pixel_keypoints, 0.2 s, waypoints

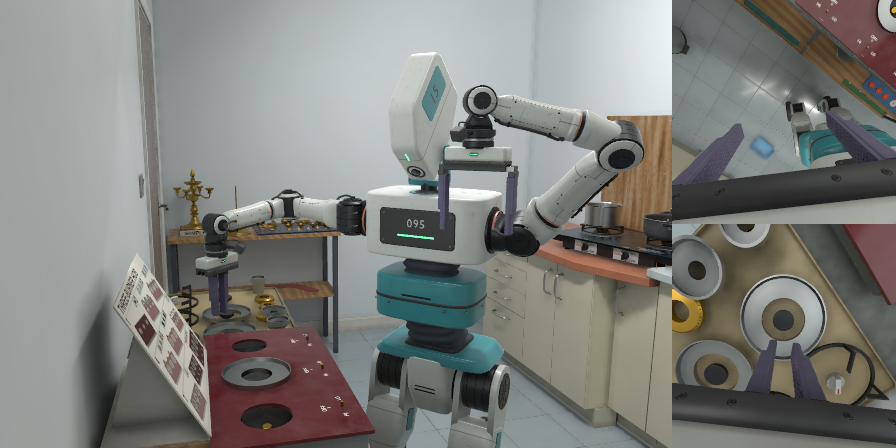R -346 255 1744, 1 99 17, -56 14 -82, 23. L 294 5 1238, 1 99 17, -85 -8 53, 128. Base. Camera 638, -1 -98 -18

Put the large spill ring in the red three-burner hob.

R377566526384621526373626527 L639417500 B500500500
